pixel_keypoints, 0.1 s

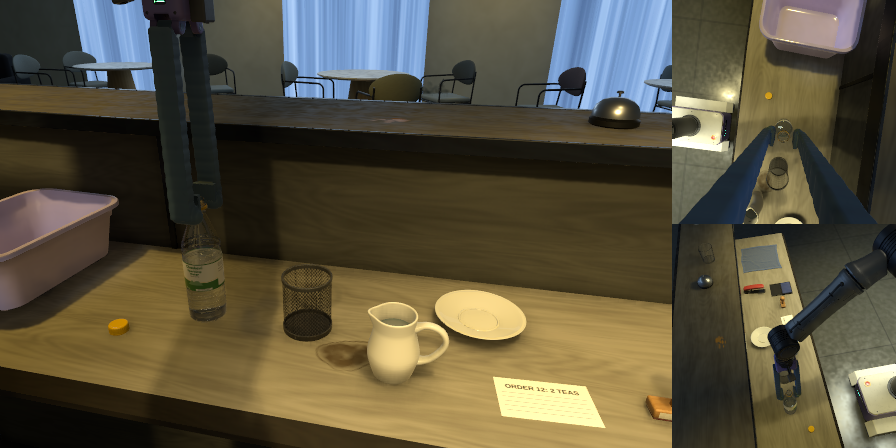R -220 -36 756, -1 92 38, 21 -37 90, 46. Camera 1219, 1 -92 -39

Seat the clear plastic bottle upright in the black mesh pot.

R354354502352477502371456502
